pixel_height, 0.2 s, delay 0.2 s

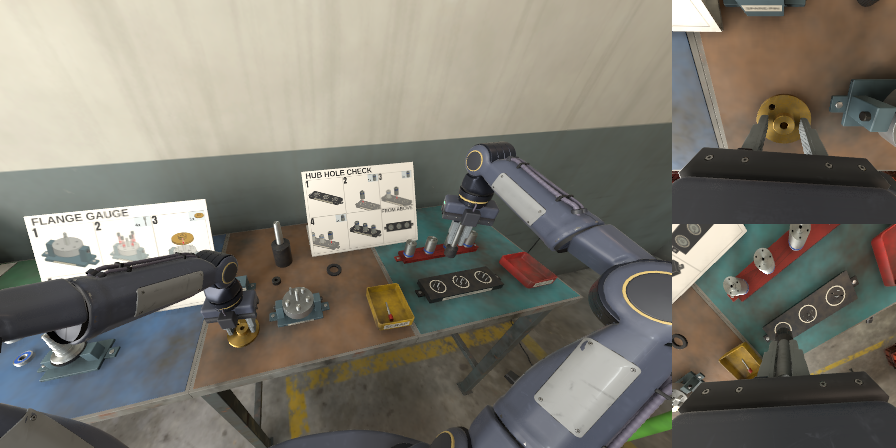R 325 398 461, 0 100 0, 96 0 -29, 15. L -244 562 303, 0 100 0, 99 0 13, 44. Base. Camera 584, 0 60 80, 100 0 0

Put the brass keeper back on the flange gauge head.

R455238187500500500485 L241327021500500500460 B500500500
